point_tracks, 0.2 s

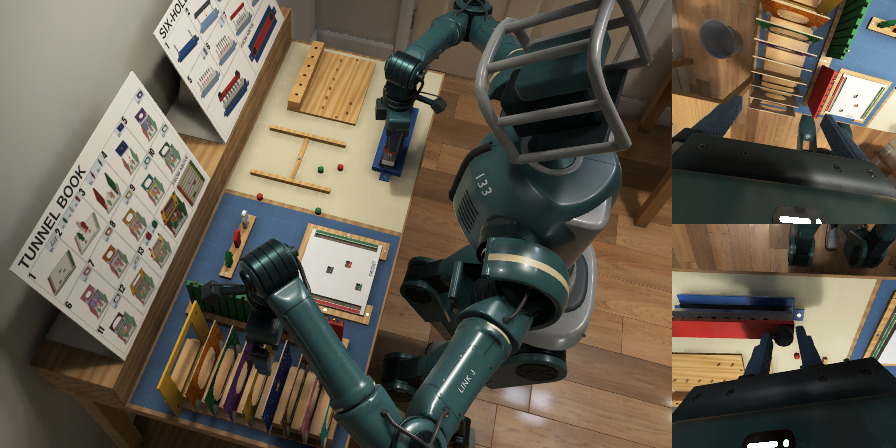R 125 -188 1509, -4 55 84, -1 84 -55, 33. L -93 170 1055, -3 54 84, 26 -81 53, 110. Base. Camera 2067, 4 -54 -84
0: (397.5, 100.5, 1.409)
1: (390.8, 129.1, 1.524)
2: (391.8, 147.5, 1.494)
10: (271.4, 297.6, 0.955)
11: (287.7, 296.1, 1.090)
12: (262.3, 370.9, 1.021)
base: (0.000, 0.000, 0.000)

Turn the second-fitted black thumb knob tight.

0: (397.5, 100.8, 1.408)
1: (384.7, 130.2, 1.521)
2: (397.8, 146.4, 1.497)
10: (271.3, 297.6, 0.955)
11: (287.5, 296.1, 1.090)
12: (262.1, 370.8, 1.021)
